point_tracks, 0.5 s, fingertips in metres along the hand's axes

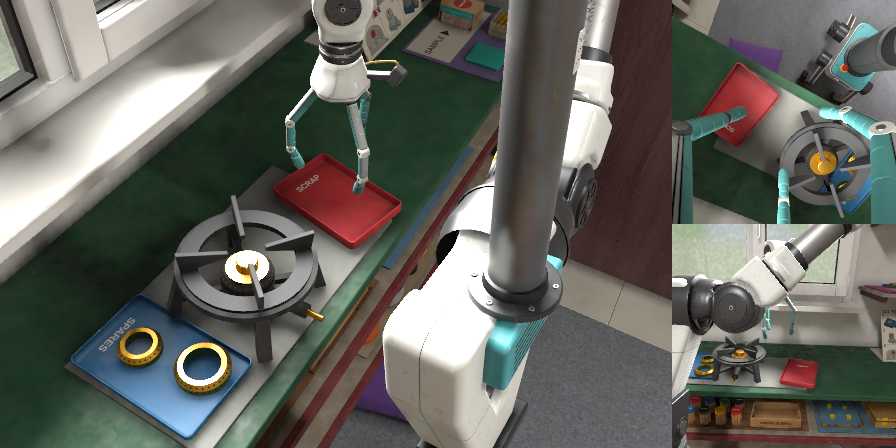R 4 -97 1094, -1 68 73, -54 61 -58, 111, tips 0 -63 200, 53 30 201, -53 30 201. Base. Camera 966, 2 -68 -73
0: (338.8, 101.2, 1.006)
1: (359.0, 140.1, 1.132)
2: (315.1, 186.0, 1.056)
3 thumb: (0.000, -0.063, 0.200)
4 index: (0.053, 0.030, 0.201)
5 middle: (-0.053, 0.030, 0.201)
base: (0.000, 0.000, 0.000)

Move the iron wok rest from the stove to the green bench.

0: (266.7, 147.6, 0.977)
1: (294.9, 181.6, 1.105)
2: (244.2, 234.2, 1.024)
3 thumb: (0.000, -0.065, 0.200)
4 index: (0.056, 0.032, 0.200)
5 middle: (-0.056, 0.032, 0.200)
